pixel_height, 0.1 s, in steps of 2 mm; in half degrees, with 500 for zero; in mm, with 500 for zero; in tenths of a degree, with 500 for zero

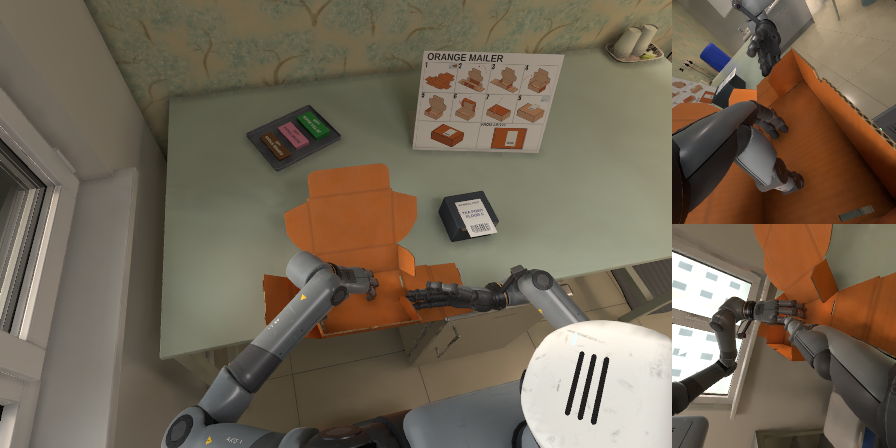R 253 838 298, -66 -13 -74, -72 39 57, 27, tips 58 103 74, 33 140 100, 6 154 100, -22 144 97. L 58 919 382, 0 100 7, -97 1 -26, 68, tips 16 -4 123, 27 -88 125, 6 -89 125, -16 -89 121. Base. Camera 1938, 1 84 55, 100 -2 0

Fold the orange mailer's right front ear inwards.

R438317550497486500499t500500500i500503496m500499500r500500500 L351298504499500501499t500498500i500500501m500501500r500500500 B500500500
